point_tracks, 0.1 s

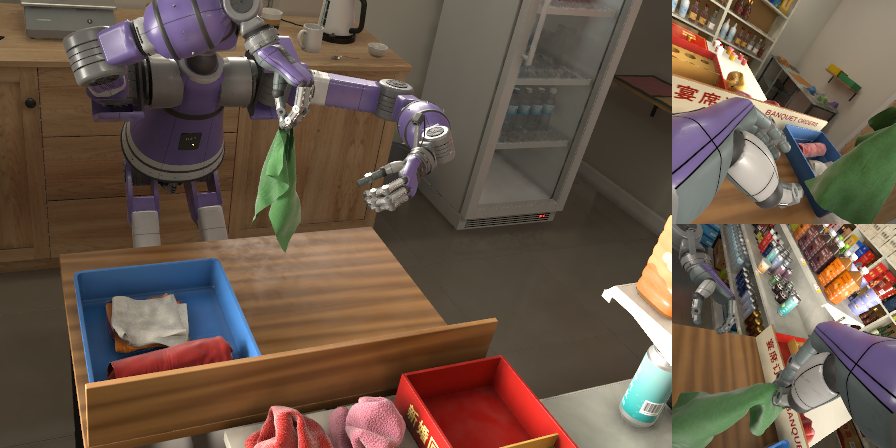R -89 -193 1299, -14 93 35, 95 22 -21, 0, tips 14 39 125, 21 51 126, 4 51 127, -13 47 121. L 65 -75 1466, -95 30 -5, -22 -54 81, 40, tips 15 -19 124, 21 -75 126, 4 -74 126, -12 -75 122. Base. Camera 927, 16 -84 -52
0: (294.9, 55.0, 1.258)
1: (282.4, 118.7, 1.301)
2: (292.4, 120.8, 1.297)
3: (0.014, 0.039, 0.125)
4: (0.021, 0.051, 0.126)
5: (0.004, 0.051, 0.127)
6: (-0.013, 0.047, 0.121)
10: (419.6, 170.7, 1.472)
11: (362.3, 180.5, 1.490)
12: (369.5, 194.7, 1.441)
13: (0.015, -0.019, 0.124)
14: (0.021, -0.075, 0.126)
15: (0.004, -0.074, 0.126)
16: (-0.012, -0.075, 0.122)
base: (0.000, 0.000, 0.000)

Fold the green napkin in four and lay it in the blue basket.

0: (294.9, 54.9, 1.258)
1: (282.2, 118.7, 1.302)
2: (292.5, 120.8, 1.297)
3: (0.017, 0.060, 0.117)
4: (0.020, 0.038, 0.121)
5: (0.005, 0.042, 0.123)
10: (419.6, 170.7, 1.472)
11: (362.3, 180.4, 1.490)
12: (369.5, 194.7, 1.441)
13: (0.015, -0.020, 0.124)
14: (0.021, -0.074, 0.125)
